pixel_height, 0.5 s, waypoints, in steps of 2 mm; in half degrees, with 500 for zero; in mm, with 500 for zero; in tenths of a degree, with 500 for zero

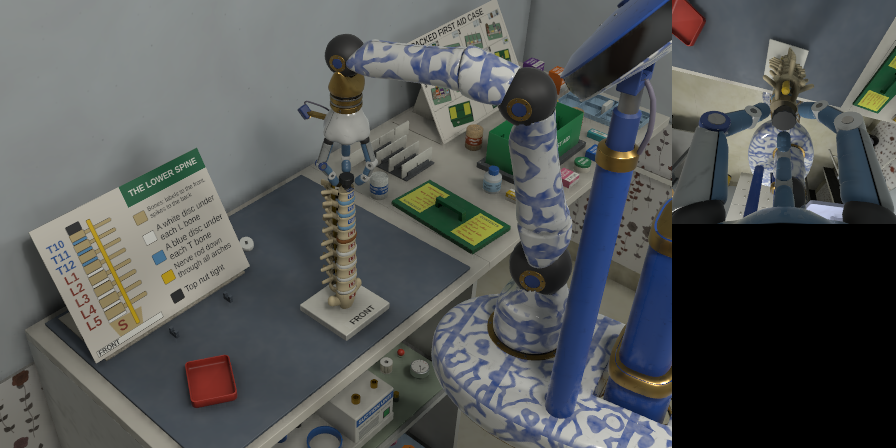R 14 934 1371, 1 100 -1, 86 0 52, 38, tips 0 -27 146, 24 14 147, -23 13 146. Base. Camera 2102, 0 61 79, 100 1 0

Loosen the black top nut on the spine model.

R346173584501587499487t500507500i493496499m506497500 B500500500
